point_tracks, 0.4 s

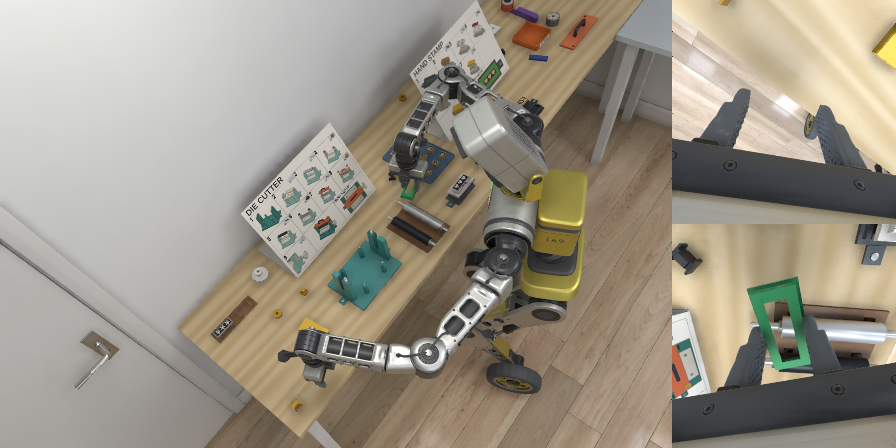R 242 -125 1801, 19 52 83, 90 25 -36, 37. L -29 404 1527, 19 53 82, 24 -84 49, 64. Base. Camera 1576, -18 -53 -83
0: (406.7, 161.8, 1.701)
1: (401.3, 182.5, 1.811)
2: (417.9, 186.5, 1.791)
10: (315.1, 355.2, 1.428)
11: (328.3, 355.3, 1.547)
12: (320.6, 385.1, 1.506)
base: (0.000, 0.000, 0.000)

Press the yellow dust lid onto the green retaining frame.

0: (407.2, 161.5, 1.701)
1: (403.4, 182.6, 1.809)
2: (416.7, 185.8, 1.793)
10: (315.0, 354.3, 1.428)
11: (328.2, 354.4, 1.548)
12: (320.5, 384.1, 1.506)
base: (-0.029, 0.002, -0.154)
